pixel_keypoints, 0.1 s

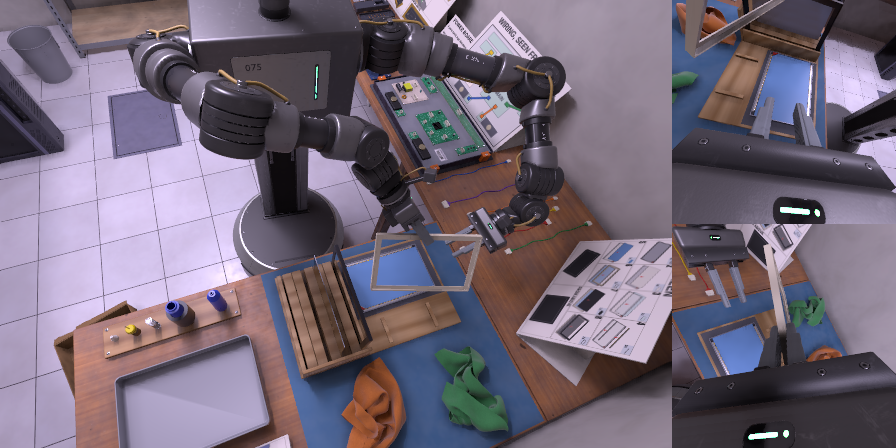R 205 31 792, 61 70 38, 5 45 -89, 9. L 316 64 940, -83 49 26, -37 -84 41, 28. Base. Camera 977, 8 -47 -88

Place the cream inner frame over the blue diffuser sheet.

R547474566576523550579527561 L657501500 B500500500
